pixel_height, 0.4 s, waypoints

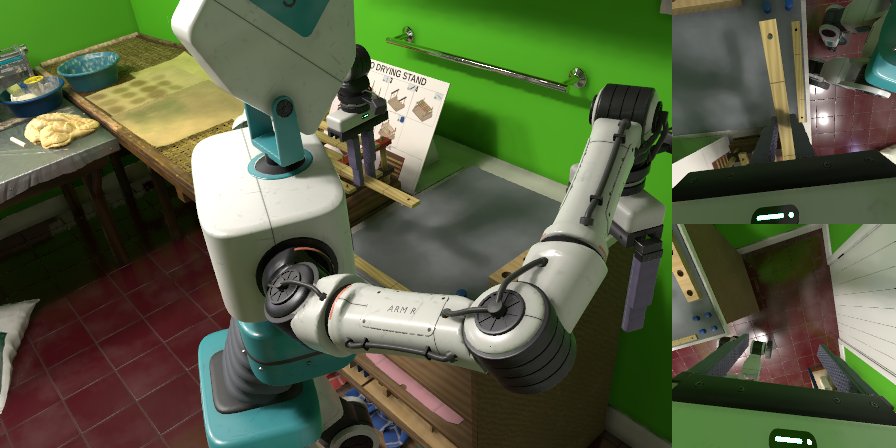R 284 604 670, 0 100 0, 24 0 -97, 128. L -29 709 1219, 0 100 1, -77 0 -64, 23. Base. Camera 923, -7 56 83, 99 13 0

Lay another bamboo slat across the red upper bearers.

R600287319500500500500 L332148222500499500477
